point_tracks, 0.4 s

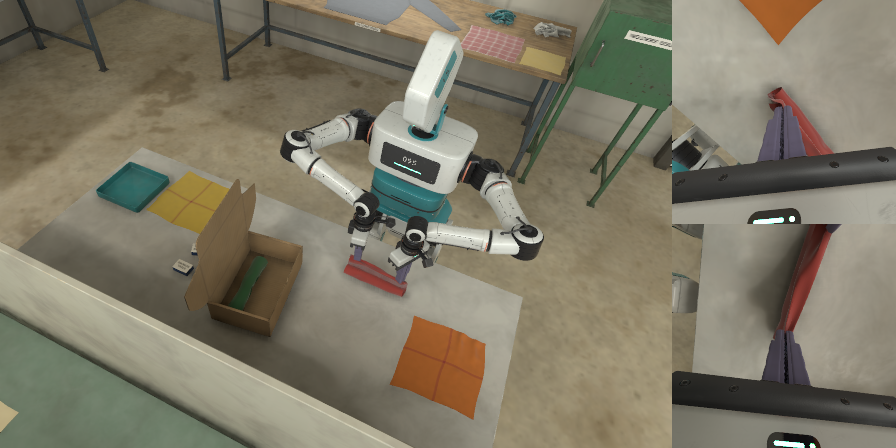R 76 110 1530, -7 65 75, -27 72 -64, 2. L 218 183 1494, -8 65 76, -81 40 -42, 2. Base. Camera 1327, 7 -65 -75
0: (360.7, 232.9, 1.440)
1: (357.7, 252.5, 1.537)
2: (356.2, 257.3, 1.523)
10: (406.6, 256.0, 1.403)
11: (397.1, 278.6, 1.489)
12: (402.0, 275.7, 1.499)
base: (0.000, 0.000, 0.000)

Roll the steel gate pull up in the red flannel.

0: (356.4, 243.0, 1.439)
1: (353.5, 261.9, 1.537)
2: (351.8, 267.0, 1.522)
10: (403.2, 264.7, 1.407)
11: (394.2, 286.7, 1.493)
12: (398.6, 284.0, 1.501)
